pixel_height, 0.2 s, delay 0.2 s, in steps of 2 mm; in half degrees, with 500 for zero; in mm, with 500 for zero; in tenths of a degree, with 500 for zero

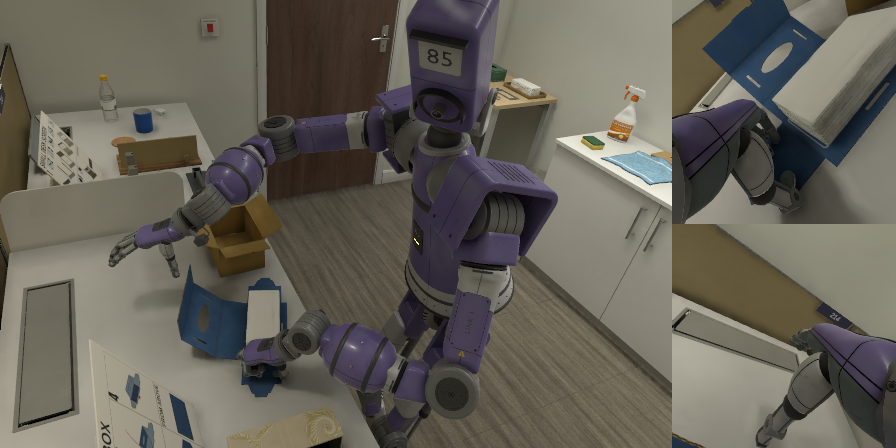R -367 762 862, -22 98 -2, -97 -22 -9, 96, tips 15 -12 123, 23 124 114, 4 129 120, -15 125 114. L -93 936 724, -1 100 1, 97 1 -26, 27, tips 17 -18 106, 16 -76 107, 6 -43 74, -10 -40 66. Base. Camera 1769, 4 57 82, 100 -8 0

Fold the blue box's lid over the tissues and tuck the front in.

R160276490500500504499t500500500i500500500m500500500r500500500 L263376412500500498502t501502501i499497502m500500500r500499500 B500500500
